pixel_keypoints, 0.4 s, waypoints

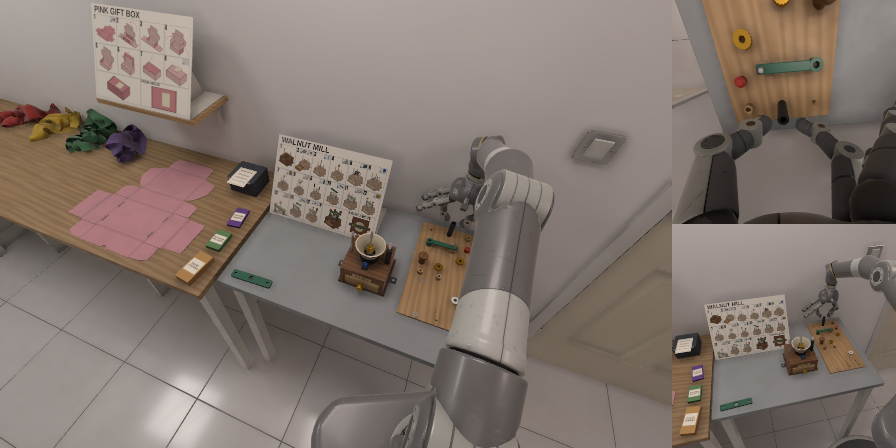R 412 -19 1098, -4 65 76, -87 -39 29, 32, tips 0 -29 176, 30 125 157, 0 26 178, -30 125 157. Base. Camera 900, 0 -67 -74

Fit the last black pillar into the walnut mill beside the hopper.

R628459514625501512608490514t500500500i500500500m500500500r500500500 B500500500
